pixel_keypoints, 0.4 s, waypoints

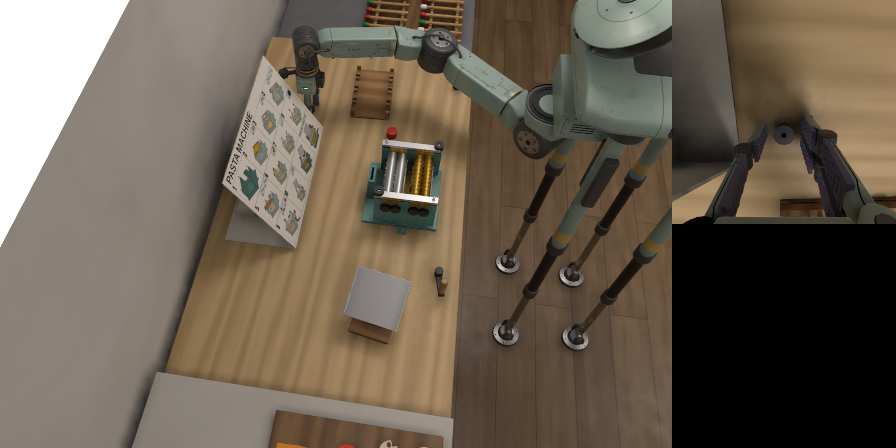R -78 -353 1835, 2 53 85, 16 -84 52, 42. Base. Camera 1387, -2 -53 -85

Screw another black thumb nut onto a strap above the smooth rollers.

R471281500473328506474321494 B500500500
